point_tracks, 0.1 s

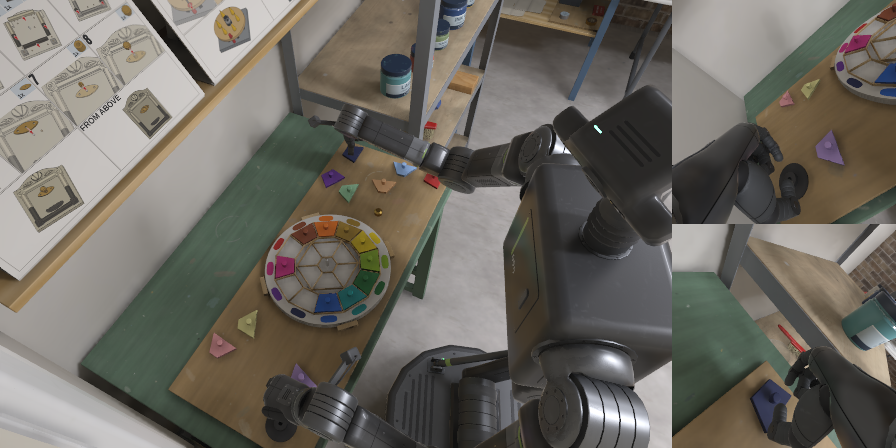R 51 -233 1390, 6 58 82, 16 -81 56, 14, tips 18 26 107, 17 67 107, 7 44 74, -10 40 66, -22 39 59. L -81 352 914, 6 58 81, 87 37 -32, 14, tips 17 -27 106, 17 -68 108, 6 -44 74, -10 -40 66, -21 -39 59. Base. Camera 1051, -6 -57 -82
0: (350.8, 114.7, 1.293)
1: (351.3, 149.5, 1.381)
2: (352.9, 141.3, 1.400)
3: (0.018, 0.026, 0.107)
4: (0.017, 0.067, 0.107)
5: (0.007, 0.044, 0.074)
6: (-0.010, 0.040, 0.066)
7: (-0.022, 0.039, 0.059)
10: (284.9, 383.7, 0.816)
11: (301.0, 406.0, 0.908)
12: (286.5, 397.4, 0.919)
13: (0.017, -0.027, 0.106)
14: (0.017, -0.068, 0.108)
15: (0.006, -0.044, 0.074)
16: (-0.010, -0.040, 0.066)
17: (-0.021, -0.039, 0.059)
base: (0.000, 0.000, 0.000)

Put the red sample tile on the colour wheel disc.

0: (350.7, 114.7, 1.292)
1: (351.3, 149.3, 1.381)
2: (352.9, 141.1, 1.400)
3: (0.017, 0.026, 0.106)
4: (0.018, 0.068, 0.107)
5: (0.007, 0.044, 0.073)
7: (-0.021, 0.039, 0.059)
10: (285.0, 383.8, 0.816)
11: (301.2, 406.1, 0.908)
12: (286.5, 397.4, 0.920)
13: (0.017, -0.027, 0.107)
14: (0.017, -0.068, 0.107)
16: (-0.010, -0.041, 0.066)
